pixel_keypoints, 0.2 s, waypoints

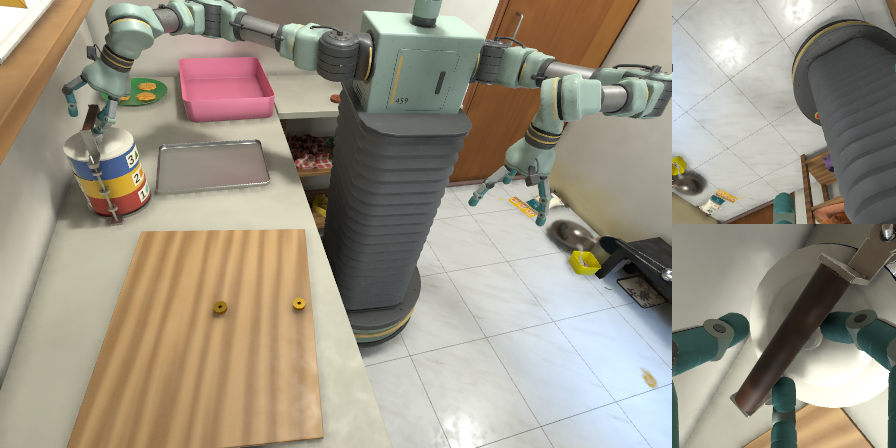R -571 -248 870, -61 67 42, 73 29 62, 53, tips 0 -34 147, 30 18 147, -30 17 147. L 384 -55 834, -10 72 69, -98 5 -20, 142, tips 0 82 147, 71 -41 147, -71 -41 147. Base. Camera 732, 10 -72 -69

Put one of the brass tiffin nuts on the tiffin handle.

R275276499241330502273349497t500499500i499500500m501499500 L694395500 B500500500
